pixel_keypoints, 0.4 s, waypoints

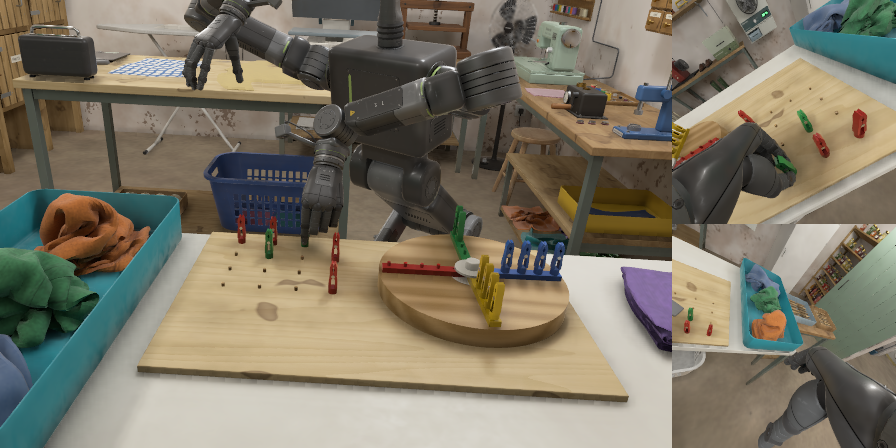R -256 -314 1216, -4 91 42, -62 30 -72, 96, tips 15 -12 123, 21 106 124, 4 106 125, -13 107 122, -28 104 102. L -58 22 1076, -20 89 41, 4 -41 91, 1, tips 15 -34 125, 16 -57 127, 7 -44 74, -10 -40 66, -21 -39 59. Base. Camera 510, 4 -91 -42

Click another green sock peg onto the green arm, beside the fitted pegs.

R381200500 L482422495471505493470511498t502487495i502515494m500500497r500500497l500500497 B500500500
